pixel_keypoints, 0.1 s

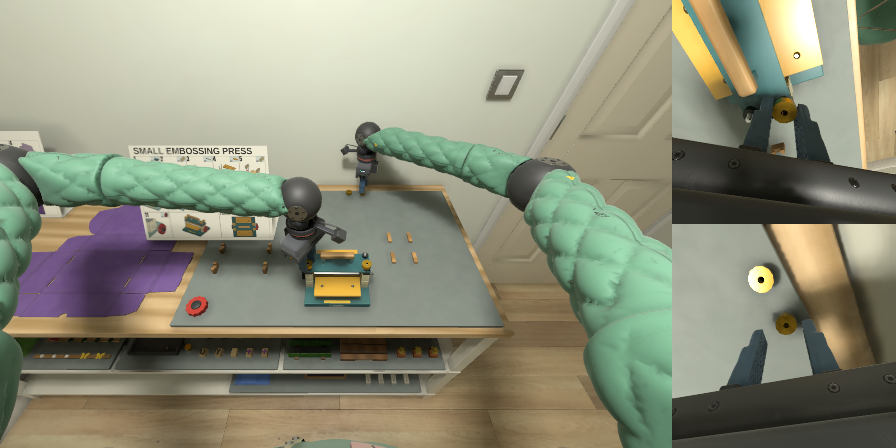R 106 -146 1006, -1 71 71, 27 -68 68, 39. L -73 98 656, -1 71 71, -52 60 -60, 24. Base. Camera 664, 0 -71 -71

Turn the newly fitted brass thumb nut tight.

R529402499524449500527436500 L468508498466560511476554486 B500500500
